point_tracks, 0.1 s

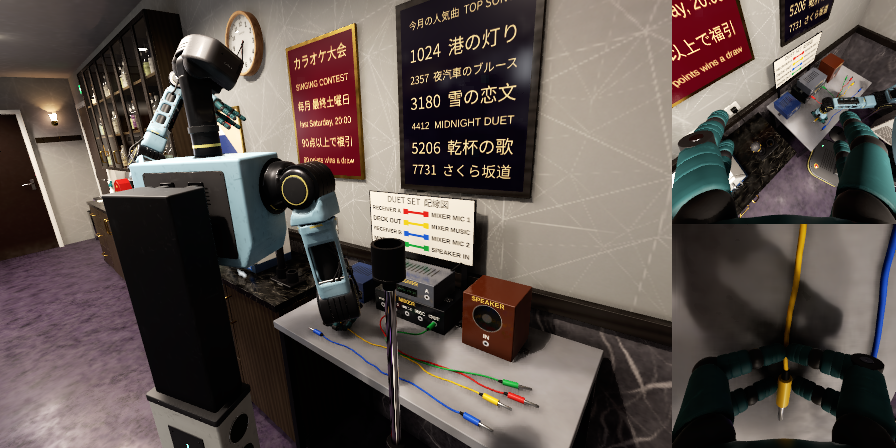R 25 355 1139, 8 96 28, -71 25 -66, 0, tips 19 -6 110, 19 9 110, -19 15 109, -19 -14 109. L -361 -366 1209, 81 57 18, 1 28 -96, 112, tips 19 66 131, 19 -66 131, -19 -66 131, -19 66 131. Base. Camera 651, -8 -96 -28
0: (339.7, 296.2, 1.106)
1: (344.5, 326.6, 1.146)
2: (340.4, 329.3, 1.133)
3: (0.019, -0.006, 0.110)
4: (0.019, 0.009, 0.110)
5: (-0.019, 0.015, 0.109)
6: (-0.019, -0.014, 0.109)
10: (205.1, 99.9, 1.187)
11: (229.1, 120.8, 1.145)
12: (239.1, 121.2, 1.272)
13: (0.019, 0.066, 0.131)
14: (0.019, -0.066, 0.131)
15: (-0.019, -0.066, 0.131)
16: (-0.019, 0.066, 0.131)
base: (0.000, 0.000, 0.000)

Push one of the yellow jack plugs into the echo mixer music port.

0: (339.8, 296.8, 1.106)
1: (344.6, 327.3, 1.146)
2: (340.5, 330.0, 1.133)
3: (0.019, 0.008, 0.097)
4: (0.019, -0.011, 0.090)
5: (-0.019, -0.006, 0.092)
6: (-0.019, 0.006, 0.092)
10: (205.3, 99.9, 1.188)
11: (229.2, 120.8, 1.146)
12: (239.3, 121.2, 1.272)
